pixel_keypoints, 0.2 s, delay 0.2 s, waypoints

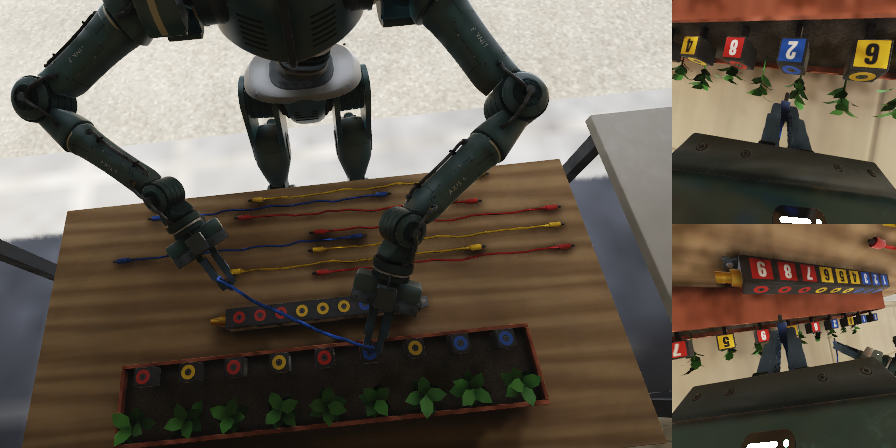R -222 116 803, 54 83 17, 80 -56 21, 11. L 64 207 684, -21 96 15, 96 24 -14, 11. Base. Camera 1729, -4 -40 -92

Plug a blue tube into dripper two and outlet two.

R357514501388590502396582499 L551584502541684502529679500 B500500500
